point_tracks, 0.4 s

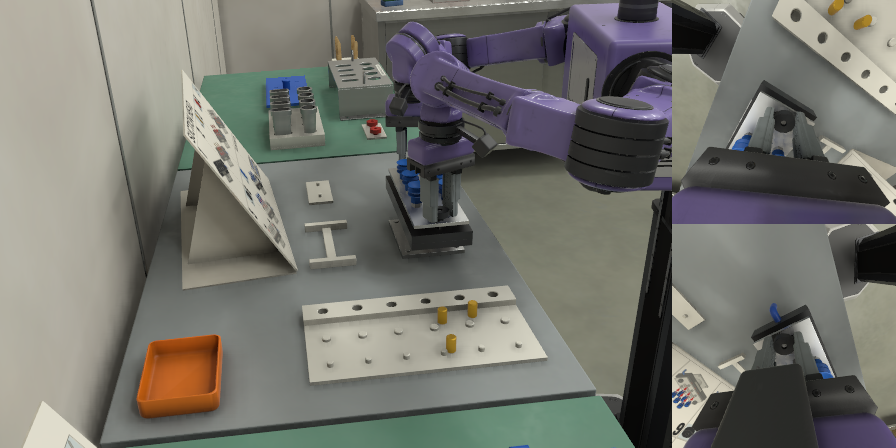R 146 -121 1322, 5 89 45, 98 4 -20, 29. L 168 -23 1125, 5 90 44, -88 25 -40, 29. Base. Camera 595, -5 -89 -44
0: (411.8, 97.5, 1.269)
1: (399.1, 158.9, 1.327)
2: (424.9, 159.6, 1.317)
10: (440.1, 138.0, 1.073)
11: (426.6, 212.5, 1.116)
12: (451.5, 205.3, 1.135)
base: (0.000, 0.000, 0.000)

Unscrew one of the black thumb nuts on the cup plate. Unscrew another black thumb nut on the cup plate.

0: (411.8, 97.6, 1.269)
1: (399.4, 155.4, 1.344)
2: (424.1, 163.7, 1.300)
10: (439.2, 138.1, 1.073)
11: (418.9, 208.3, 1.132)
12: (458.8, 209.2, 1.120)
